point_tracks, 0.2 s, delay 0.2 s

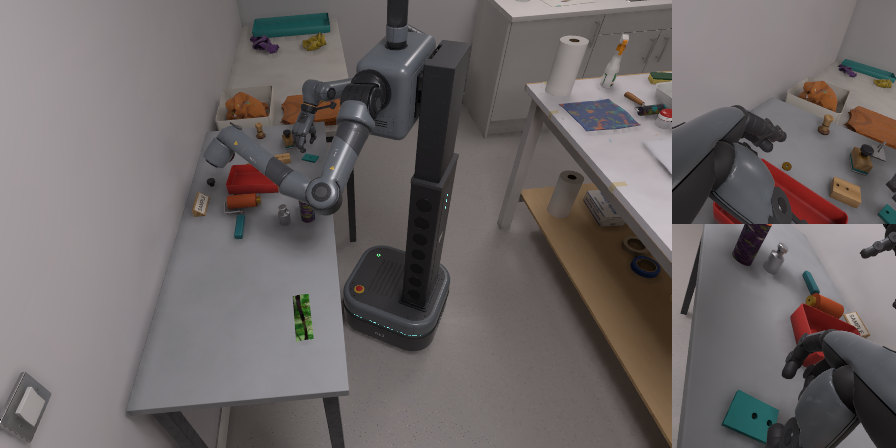R -116 -305 1676, 5 72 69, -53 61 -59, 30, tips 17 15 108, 27 78 109, 6 44 75, -13 40 67. L -316 -252 1457, 53 8 84, 75 43 -51, 96, tips 17 13 122, 29 -106 123, 6 -107 125, -18 -107 121. Base. Camera 1873, -6 -72 -69
0: (302.8, 119.6, 1.593)
1: (309.5, 143.3, 1.691)
2: (302.4, 149.6, 1.661)
3: (0.017, 0.015, 0.108)
4: (0.027, 0.078, 0.109)
5: (0.006, 0.044, 0.075)
6: (-0.013, 0.040, 0.067)
10: (217.1, 141.7, 1.355)
11: (254.5, 155.9, 1.427)
12: (233.2, 144.5, 1.486)
13: (0.017, 0.013, 0.122)
14: (0.029, -0.106, 0.123)
15: (0.006, -0.107, 0.125)
16: (-0.018, -0.107, 0.121)
base: (0.000, 0.000, 0.000)

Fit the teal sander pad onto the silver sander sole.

0: (305.8, 130.4, 1.624)
1: (312.2, 153.2, 1.722)
2: (305.2, 159.5, 1.692)
3: (0.018, 0.015, 0.107)
4: (0.027, 0.078, 0.110)
6: (-0.013, 0.040, 0.066)
10: (217.1, 141.6, 1.355)
11: (254.6, 155.8, 1.427)
12: (233.2, 144.4, 1.486)
14: (0.029, -0.106, 0.124)
